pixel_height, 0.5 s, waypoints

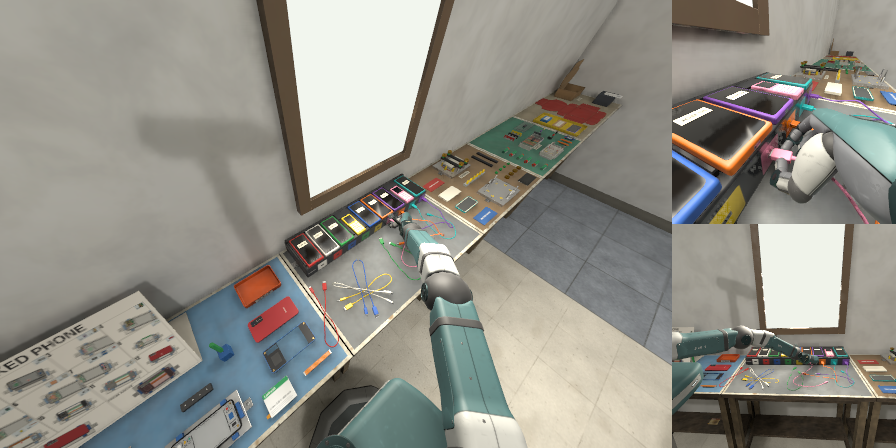R 267 805 691, -42 78 47, 72 -2 69, 3, tips 16 33 107, 18 58 109, 6 45 63. Base. Head 52 50. Camera 826, 0 77 64, 100 0 0

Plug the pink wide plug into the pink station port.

R390219023501500499497t505525482i507473478m500500500 B500500501
